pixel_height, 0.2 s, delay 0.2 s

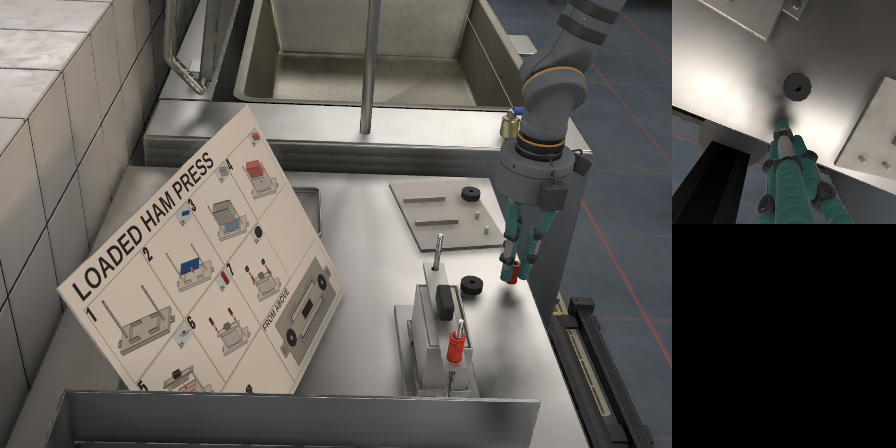R 298 675 950, 0 100 0, -95 0 31, 16. Base. Camera 706, 3 54 84, 100 -5 0

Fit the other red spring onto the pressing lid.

R506261050500500500496 B500500500
